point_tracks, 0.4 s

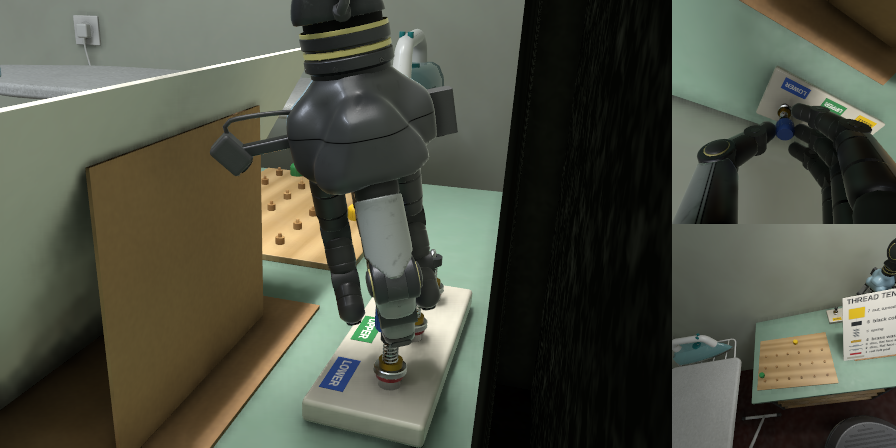R 42 59 493, 18 92 35, -8 -34 94, 23, tips 0 -23 176, 30 18 177, 0 23 178, -30 18 177. Camera 1077, 2 -94 -34
0: (363.6, 148.5, 0.451)
1: (394.5, 313.5, 0.473)
2: (385.6, 288.0, 0.513)
3: (0.000, -0.023, 0.176)
4: (0.030, 0.018, 0.177)
5: (0.000, 0.023, 0.178)
6: (-0.030, 0.018, 0.177)

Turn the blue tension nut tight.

0: (369.0, 141.5, 0.469)
1: (381.0, 304.6, 0.484)
2: (399.2, 291.6, 0.506)
3: (0.000, -0.017, 0.174)
5: (0.000, 0.019, 0.177)
